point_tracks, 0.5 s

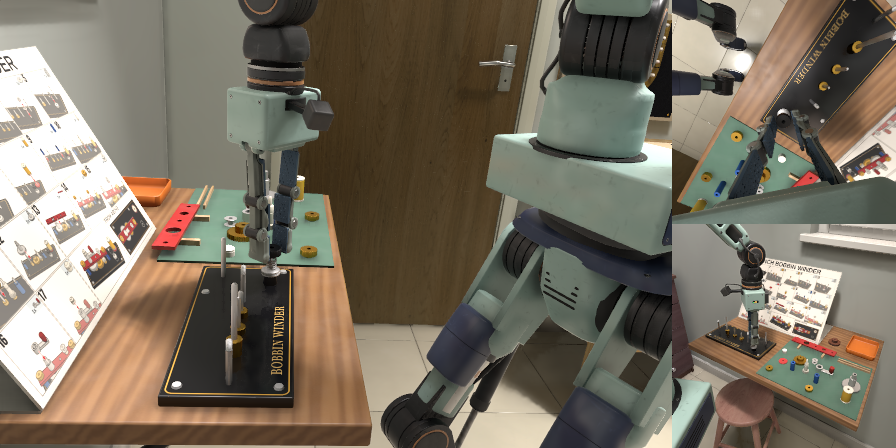R -80 19 685, -7 93 35, -59 25 -77, 29. Base. Camera 1137, 7 -93 -35
0: (273.0, 141.9, 0.643)
1: (283.2, 232.9, 0.704)
2: (256.4, 243.6, 0.666)
base: (0.000, 0.000, 0.000)

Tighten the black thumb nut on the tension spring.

0: (274.3, 141.8, 0.643)
1: (264.8, 230.8, 0.706)
2: (277.3, 245.6, 0.665)
